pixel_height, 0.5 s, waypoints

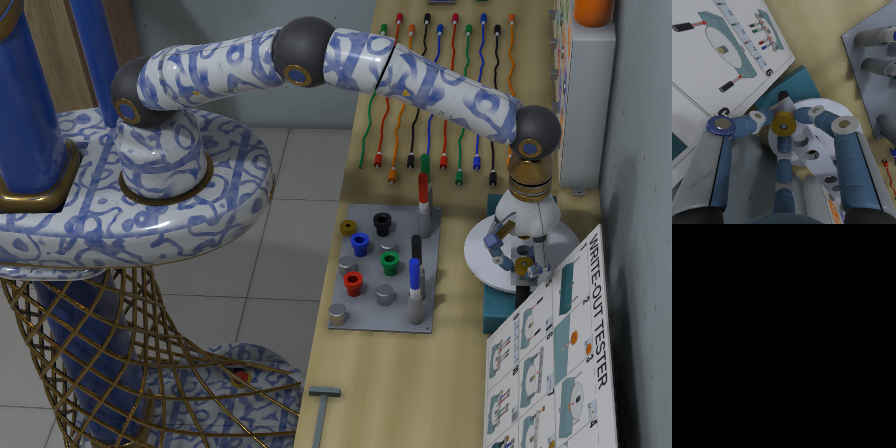R 199 1165 1137, 0 100 0, -34 0 94, 29, tips 0 -22 147, 20 11 146, -19 12 147. Base. Camera 1302, -5 68 73, 100 7 0

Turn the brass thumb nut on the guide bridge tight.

R523263136500571500482t500507498i493497499m508495497
